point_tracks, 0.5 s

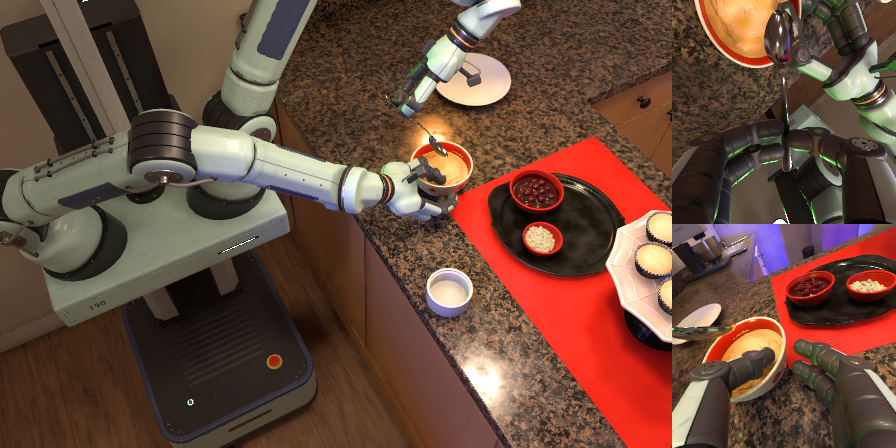R 228 -74 1358, 75 -3 66, 26 93 -25, 22, tips 0 -23 176, 15 21 178, -15 21 178. L 137 -238 1315, -56 65 51, -16 52 -84, 2, tips 0 14 158, 15 -9 160, -15 -11 159. Camera 2047, -4 -58 -81
0: (403.0, 188.3, 1.279)
1: (438.0, 179.5, 1.364)
2: (443.8, 197.5, 1.353)
3: (0.000, -0.023, 0.176)
4: (0.015, 0.021, 0.178)
5: (-0.015, 0.021, 0.178)
10: (437.9, 64.6, 1.254)
11: (400.4, 111.2, 1.306)
12: (401.1, 107.3, 1.324)
13: (0.000, 0.014, 0.158)
14: (0.015, -0.009, 0.160)
15: (-0.015, -0.011, 0.159)

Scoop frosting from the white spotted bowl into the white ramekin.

0: (403.1, 188.2, 1.280)
1: (439.1, 182.9, 1.362)
2: (442.8, 194.1, 1.355)
3: (0.000, -0.016, 0.176)
4: (0.015, 0.012, 0.178)
5: (-0.015, 0.012, 0.178)
10: (436.5, 77.6, 1.282)
11: (399.9, 122.7, 1.335)
12: (400.6, 119.0, 1.351)
13: (0.000, 0.012, 0.157)
14: (0.015, -0.007, 0.159)
15: (-0.015, -0.010, 0.158)
